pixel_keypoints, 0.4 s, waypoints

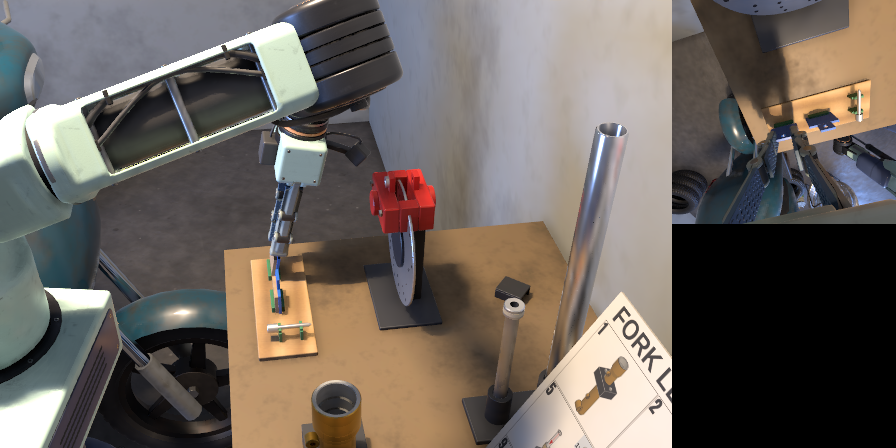R -82 18 1206, -21 79 57, 13 60 -79, 23. Base. Camera 810, -1 -80 -60

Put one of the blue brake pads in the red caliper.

R450375472448477469446489483
